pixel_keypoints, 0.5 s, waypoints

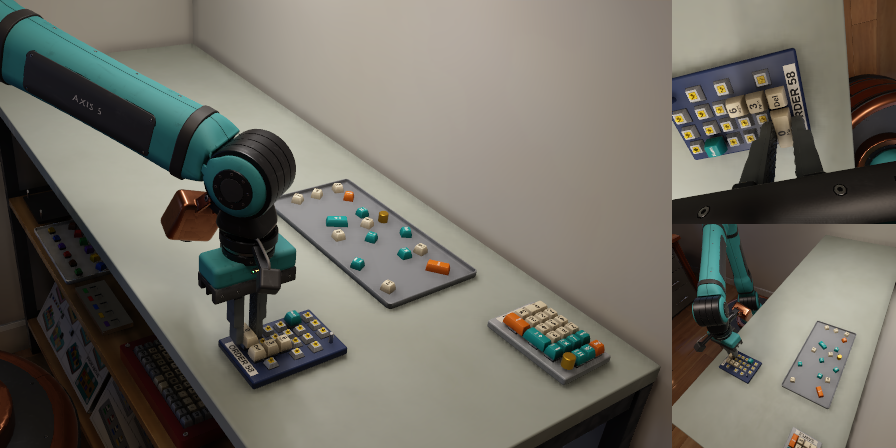R -115 135 972, -8 86 51, -82 23 -52, 16. Camera 658, 8 -86 -51

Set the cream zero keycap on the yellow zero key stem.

R412540501427648505392666497
